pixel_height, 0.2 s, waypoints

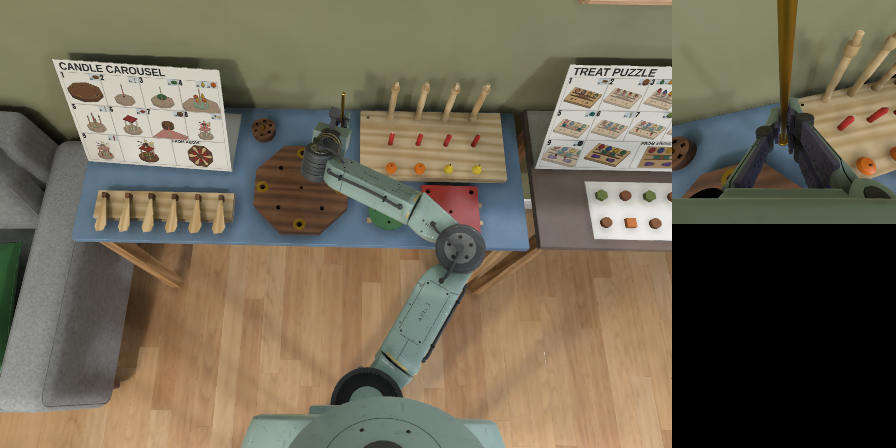R 15 1081 671, 23 57 79, 96 0 -28, 7. Base. Camera 1236, 0 94 33, 100 0 0

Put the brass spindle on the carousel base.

R323136158500500500494 B500500500
